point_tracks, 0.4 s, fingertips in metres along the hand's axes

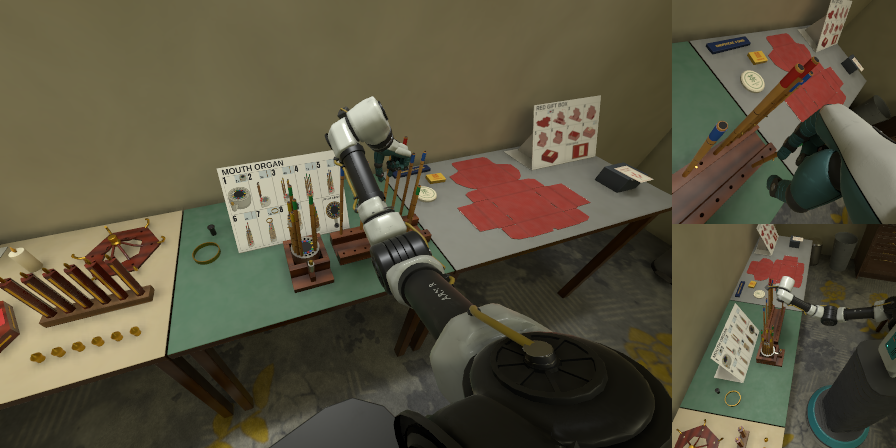R 141 -139 774, 0 71 70, 77 -45 45, 9, tips 15 29 124, 16 64 125, 7 43 74, -10 40 66, -21 40 59. Base. Head -32 44. Camera 762, 0 -72 -70
0: (390.8, 134.0, 0.690)
1: (381.3, 175.8, 0.767)
2: (388.4, 172.0, 0.781)
3 thumb: (0.015, 0.029, 0.124)
4 index: (0.016, 0.064, 0.125)
5 middle: (0.007, 0.043, 0.074)
6 ring: (-0.010, 0.040, 0.066)
7 little: (-0.021, 0.040, 0.059)
base: (0.000, 0.000, 0.000)
head: (-0.558, 0.770)

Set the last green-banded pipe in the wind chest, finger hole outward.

0: (427.8, 136.0, 0.707)
1: (414.8, 176.7, 0.785)
2: (421.2, 172.9, 0.798)
3 thumb: (0.015, 0.030, 0.124)
4 index: (0.015, 0.064, 0.125)
